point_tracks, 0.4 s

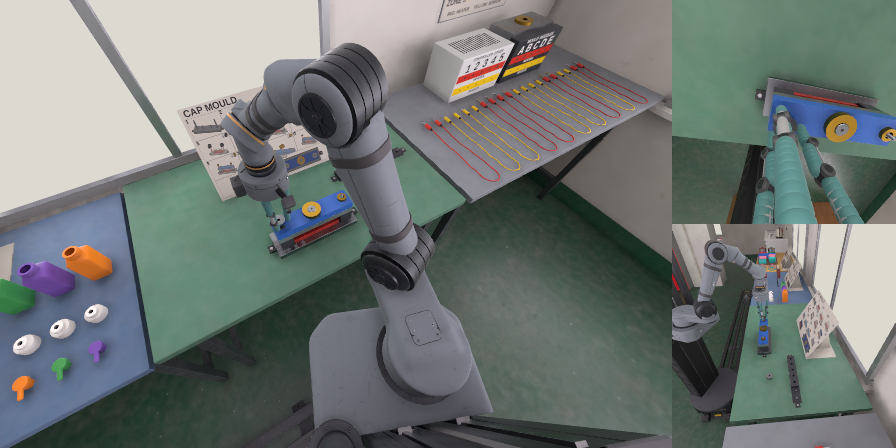R -156 -13 735, 0 55 84, 10 -83 54, 33. Base. Head -8 57. Camera 743, 0 -55 -84
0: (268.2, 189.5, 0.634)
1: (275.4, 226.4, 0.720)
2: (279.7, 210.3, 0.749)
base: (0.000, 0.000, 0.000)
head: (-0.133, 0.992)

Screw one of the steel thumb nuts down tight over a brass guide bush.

0: (267.8, 189.6, 0.634)
1: (269.6, 222.6, 0.727)
2: (284.7, 213.7, 0.743)
